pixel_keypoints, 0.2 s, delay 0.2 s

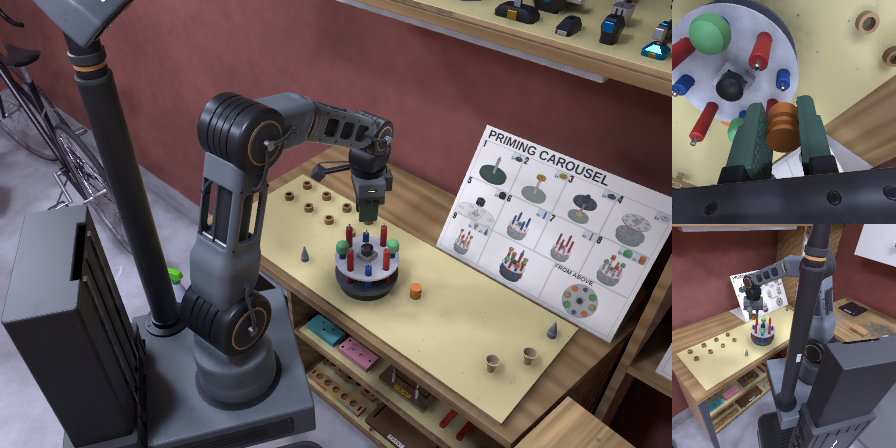R 64 -27 1215, 1 77 64, -13 -63 76, 23. Base. Camera 922, -2 -77 -64

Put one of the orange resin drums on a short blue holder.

R531419509530495512529482504
